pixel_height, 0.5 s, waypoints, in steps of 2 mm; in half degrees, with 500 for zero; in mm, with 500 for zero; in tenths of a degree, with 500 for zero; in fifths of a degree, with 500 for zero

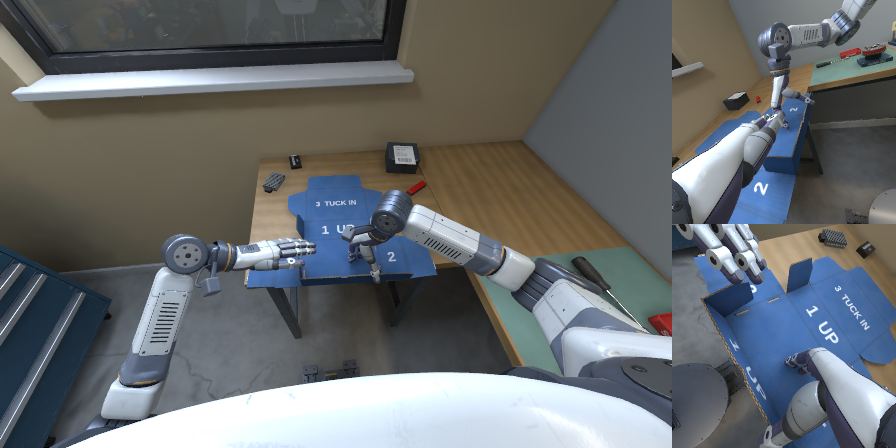R 77 595 310, 11 88 -46, -48 46 75, 96, tips 15 -10 123, 21 106 124, 6 112 124, -13 107 122, -28 104 102. L -129 542 254, 33 93 -15, -78 19 -60, 30, tips 56 -104 74, 27 -144 96, 5 -154 102, -18 -145 97, -40 -123 85. Base. Head -7 52. Camera 1502, 0 79 62, 100 0 0

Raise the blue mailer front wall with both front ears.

R364271448495499499493t497508502i500501499m499494503r500501500 L279250494478499492499t499500500i500500500m500500500r500500500l500500500 B500500500
